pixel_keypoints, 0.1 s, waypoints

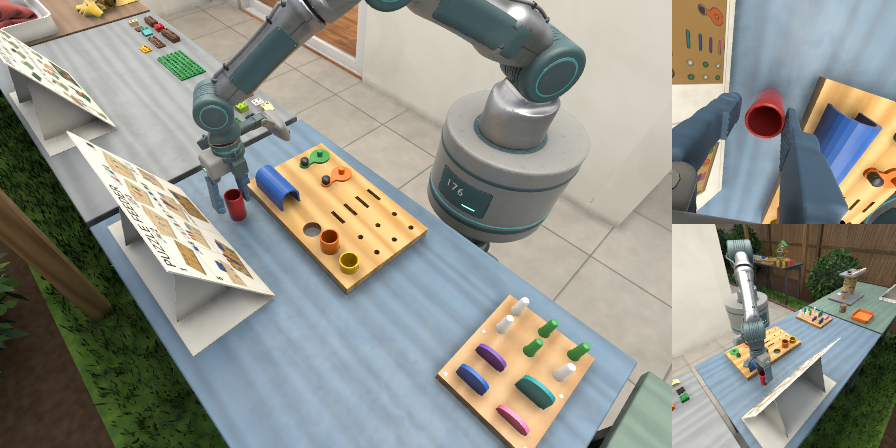R -224 -69 911, 2 62 78, 76 -52 39, 52. Base. Camera 729, 1 -63 -78

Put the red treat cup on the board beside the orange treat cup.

R394399499396465503416447496 B500501500
